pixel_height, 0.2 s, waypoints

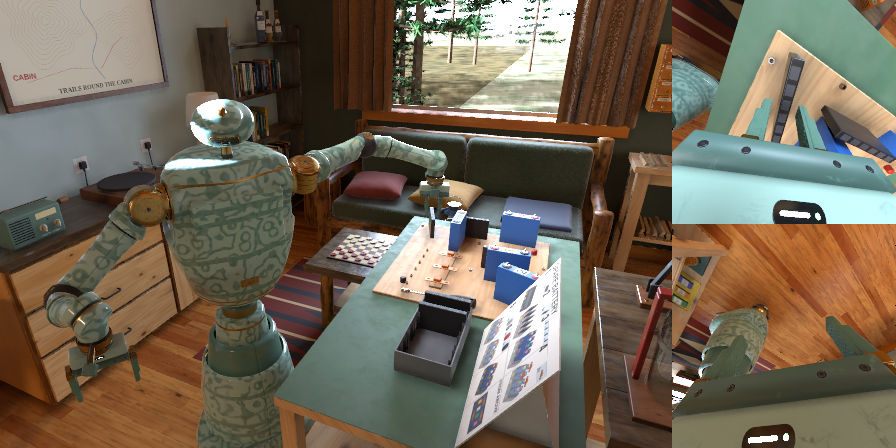R -538 752 787, -5 100 8, -86 0 -51, 110. L 372 704 1654, -1 100 -1, 99 1 -13, 35. Base. Camera 802, -1 41 91, 100 2 0

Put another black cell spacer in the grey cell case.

R108384050 L431213088500500500500 B500500500
